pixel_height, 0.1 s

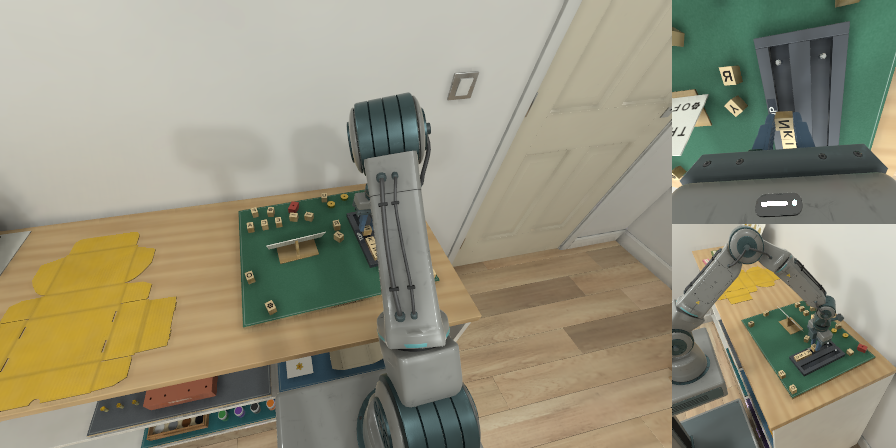R 97 655 614, -13 99 -3, 96 13 25, 25. Base. Camera 719, 0 72 69, 100 0 0

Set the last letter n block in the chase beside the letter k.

R367228057500497500492 B500500500
